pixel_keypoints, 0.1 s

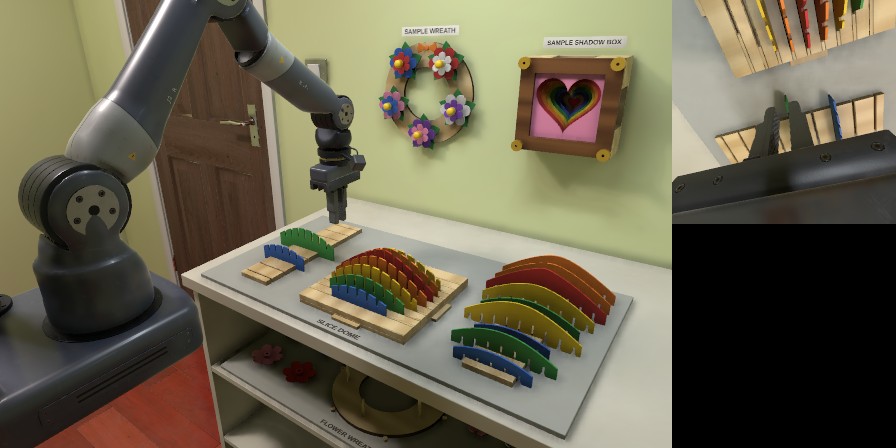R 4 -17 1067, 5 93 38, -64 32 -70, 14. Base. Camera 518, -5 -92 -38

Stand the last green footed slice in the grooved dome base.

R480410536489483534479491535 B500500500
